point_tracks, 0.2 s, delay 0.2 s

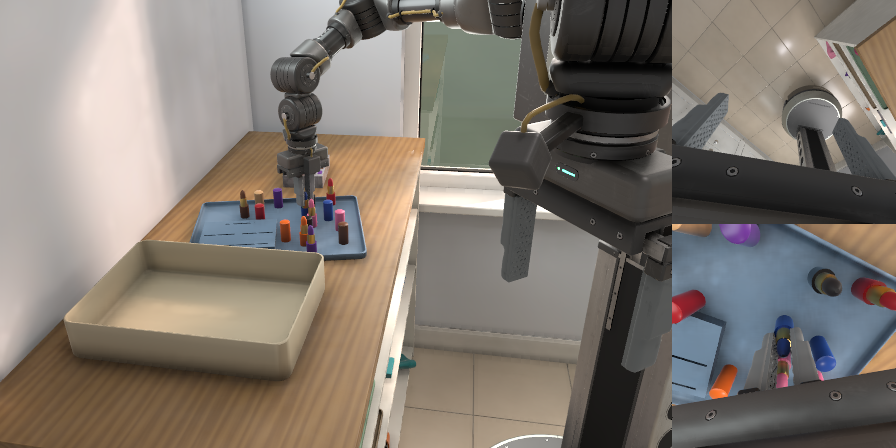R -71 -58 1433, 3 89 46, 78 -30 54, 15. L 169 57 445, 3 89 46, -43 -40 81, 110. Base. Camera 1519, -3 -89 -46
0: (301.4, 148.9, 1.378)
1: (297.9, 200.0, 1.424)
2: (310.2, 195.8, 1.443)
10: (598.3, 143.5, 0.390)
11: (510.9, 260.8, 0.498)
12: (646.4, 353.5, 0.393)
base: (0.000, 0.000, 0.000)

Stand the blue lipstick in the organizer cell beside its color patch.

0: (301.1, 139.5, 1.368)
1: (298.7, 191.0, 1.415)
2: (308.9, 187.5, 1.431)
10: (597.8, 143.5, 0.390)
11: (510.5, 260.7, 0.498)
12: (645.8, 353.4, 0.393)
